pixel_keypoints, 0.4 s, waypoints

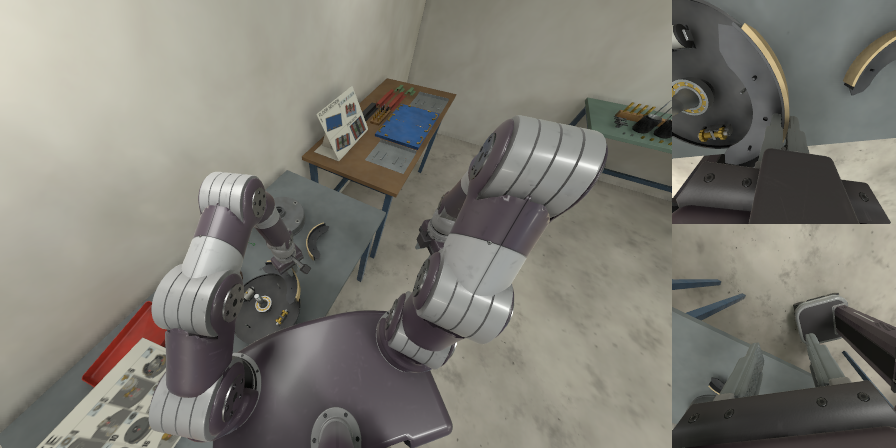R 270 94 680, 0 59 81, 17 80 -58, 54. L -162 172 829, 0 58 81, 75 -54 38, 9. Base. Camera 916, 0 -59 -81

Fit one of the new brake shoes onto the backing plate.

R602512500582529500592561500 L436552498444571497441577499 B500500499
